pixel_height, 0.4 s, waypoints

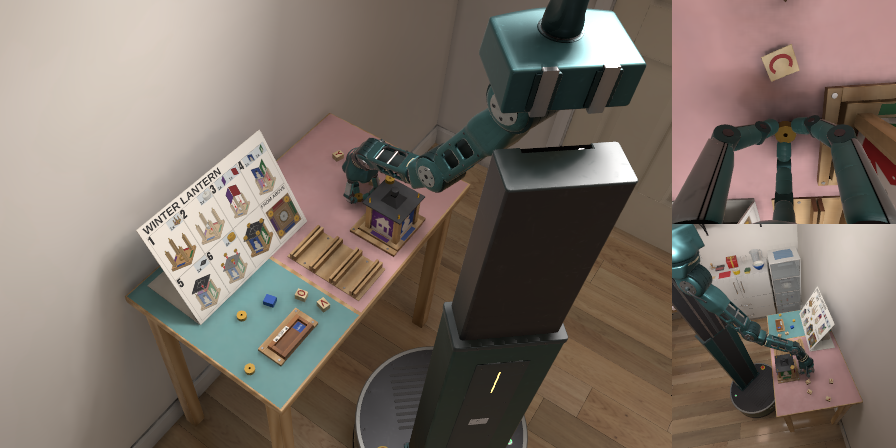R 83 1450 1281, 0 100 0, 34 0 -94, 20, tips 0 -16 152, 16 9 152, -17 10 152. Base. Camera 1469, 1 78 63, 100 -1 0

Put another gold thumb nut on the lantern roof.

R352177072505500504485t500511494i484491491m516491491 B500500500
